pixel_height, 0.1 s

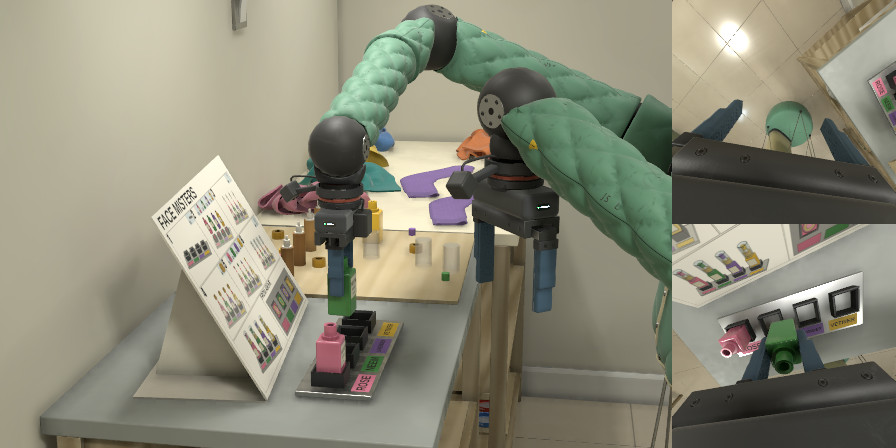R 0 517 1592, 0 100 0, 28 0 96, 36. L 198 407 1234, 0 100 0, -41 0 91, 110. Camera 642, 0 26 97, 100 1 0

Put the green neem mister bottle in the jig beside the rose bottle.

R339293116500492500490 L511285235
